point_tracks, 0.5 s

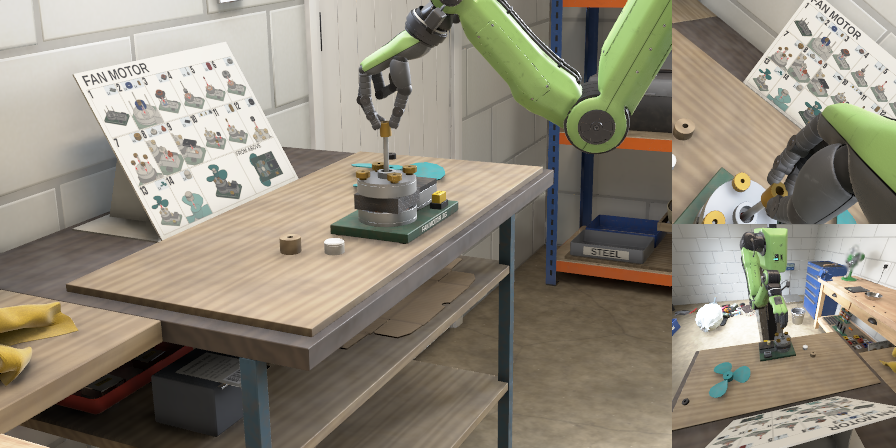R 76 -160 1569, 4 96 28, -92 -8 39, 9, tips 15 34 124, 24 58 126, 6 58 125, -10 43 56. Base. Camera 491, -4 -96 -29
0: (382.9, 39.2, 1.535)
1: (393.6, 118.7, 1.564)
2: (375.9, 118.0, 1.575)
3: (0.015, 0.034, 0.124)
4: (0.024, 0.058, 0.126)
5: (0.006, 0.058, 0.125)
6: (-0.010, 0.043, 0.056)
base: (0.000, 0.000, 0.000)

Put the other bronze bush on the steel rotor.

0: (383.0, 43.1, 1.537)
1: (390.9, 122.3, 1.567)
2: (378.6, 121.8, 1.575)
3: (0.017, 0.052, 0.119)
4: (0.021, 0.045, 0.121)
5: (0.006, 0.051, 0.122)
